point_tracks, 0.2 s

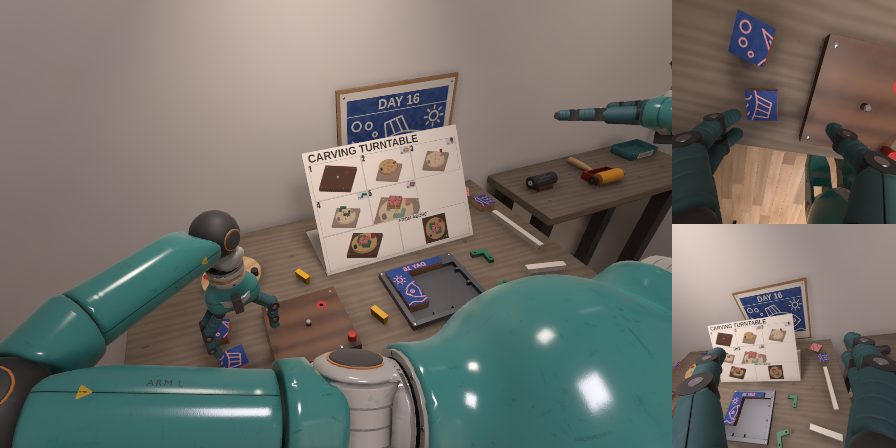R 449 -193 658, -46 -23 86, 89 -16 44, 126, tips 0 -75 146, 12 74 147, -12 74 147. L -167 202 691, 5 80 60, 89 -31 34, 93, tips 0 56 146, 12 -55 147, -12 -55 147. Base. Camera 1471, -4 -80 -59
0: (675.1, 111.5, 0.555)
1: (564.8, 114.3, 0.626)
2: (613.8, 112.1, 0.690)
3: (0.000, -0.075, 0.146)
4: (0.012, 0.074, 0.147)
5: (-0.012, 0.074, 0.147)
10: (230.5, 287.3, 0.619)
11: (273.3, 320.1, 0.711)
12: (213.8, 345.4, 0.672)
13: (0.000, 0.056, 0.146)
14: (0.012, -0.055, 0.147)
15: (-0.012, -0.055, 0.147)
base: (0.000, 0.000, 0.000)

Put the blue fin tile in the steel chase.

0: (674.7, 111.4, 0.556)
1: (564.5, 114.3, 0.627)
2: (613.6, 112.1, 0.690)
10: (213.8, 296.0, 0.619)
11: (258.9, 327.3, 0.711)
12: (198.4, 353.8, 0.671)
13: (0.000, 0.055, 0.146)
15: (-0.012, -0.054, 0.147)
